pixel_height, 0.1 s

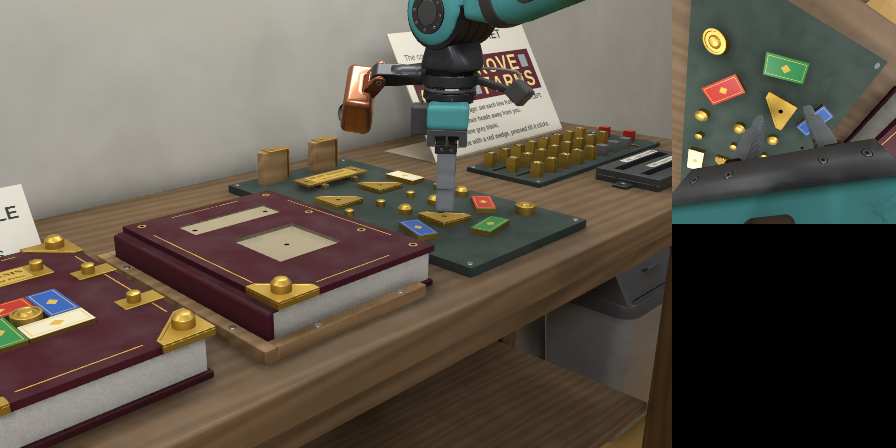R 136 275 915, 0 100 0, -17 0 -99, 54. Base. Camera 315, 0 32 95, 100 1 0

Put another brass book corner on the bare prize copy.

R444201029 B500500500
